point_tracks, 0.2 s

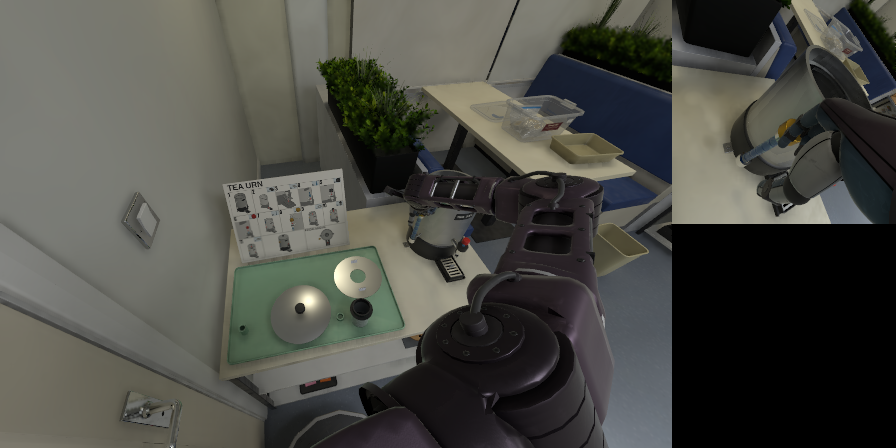R 243 -20 778, -1 68 73, 61 -57 54, 26, tips 13 11 104, 14 62 105, 5 37 62, -9 34 55, -18 33 50. Base. Head -37 48. Camera 811, 0 -67 -74
0: (424.6, 185.5, 0.690)
1: (410.8, 220.6, 0.765)
2: (417.4, 212.3, 0.790)
3: (0.013, 0.011, 0.104)
4: (0.014, 0.062, 0.105)
5: (0.005, 0.037, 0.062)
6: (-0.009, 0.034, 0.055)
7: (-0.018, 0.033, 0.050)
base: (0.000, 0.000, 0.000)
head: (-0.649, 0.831)

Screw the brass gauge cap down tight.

0: (423.6, 183.9, 0.697)
1: (409.6, 219.5, 0.770)
2: (417.1, 210.1, 0.799)
3: (0.012, 0.010, 0.104)
4: (0.014, 0.075, 0.105)
6: (-0.009, 0.034, 0.054)
7: (-0.018, 0.032, 0.050)
head: (-0.647, 0.831)
